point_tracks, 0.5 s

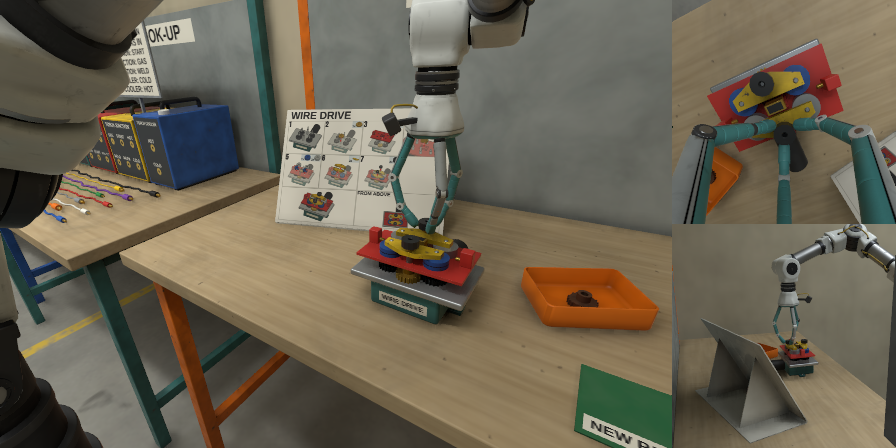R 152 -2 587, 5 91 42, -3 -42 91, 25, tips 0 -18 199, 17 10 199, -17 10 199. Base. Camera 1205, -5 -90 -42
0: (431.1, 149.8, 0.537)
1: (430.1, 227.5, 0.567)
2: (422.9, 216.0, 0.608)
3: (0.000, -0.018, 0.199)
4: (0.017, 0.010, 0.199)
5: (-0.017, 0.010, 0.199)
base: (0.000, 0.000, 0.000)

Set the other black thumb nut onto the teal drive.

0: (430.5, 149.2, 0.538)
1: (442.2, 222.5, 0.580)
2: (409.9, 219.2, 0.598)
3: (0.000, -0.022, 0.199)
4: (0.020, 0.011, 0.199)
5: (-0.020, 0.012, 0.199)
